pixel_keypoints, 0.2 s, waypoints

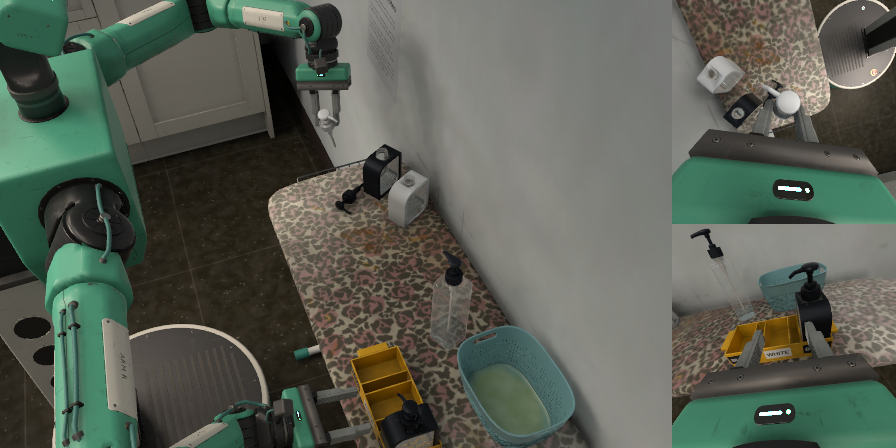R 36 321 1153, 94 -11 31, 30 69 -66, 61. L -20 -230 1480, 7 89 46, -98 -3 19, 31. Base. Camera 1882, -6 -69 -72

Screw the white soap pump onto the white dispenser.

R449750527506704526521761527 L479234512476320490494317496 B500500500
